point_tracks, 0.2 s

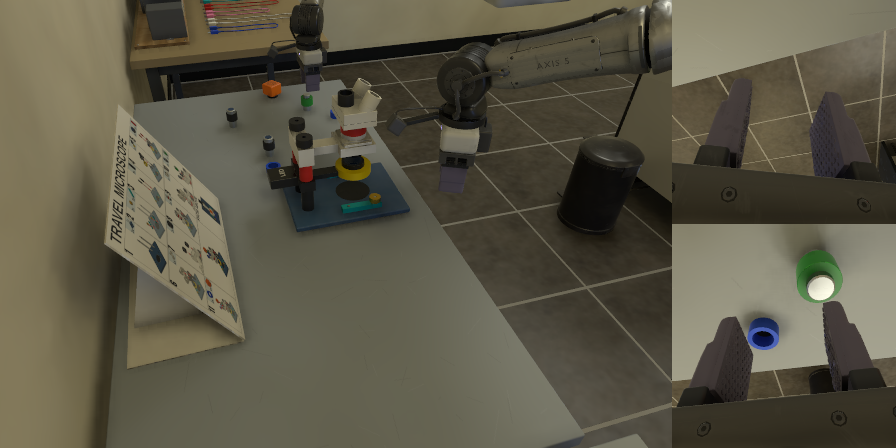R -74 -407 1430, 0 77 63, -27 -61 74, 52. L 190 -80 819, 0 77 64, 19 -63 75, 44. Base. Camera 694, -1 -77 -64
0: (307.5, 39.5, 1.354)
1: (312.1, 86.5, 1.404)
2: (306.3, 76.6, 1.457)
10: (462.1, 107.6, 0.743)
11: (450.9, 164.2, 0.843)
12: (450.2, 185.5, 0.795)
base: (0.000, 0.000, 0.000)

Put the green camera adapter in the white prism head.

0: (306.0, 41.4, 1.382)
1: (310.5, 87.5, 1.432)
2: (304.9, 77.7, 1.485)
10: (462.1, 107.7, 0.743)
11: (450.9, 164.2, 0.843)
12: (450.2, 185.6, 0.795)
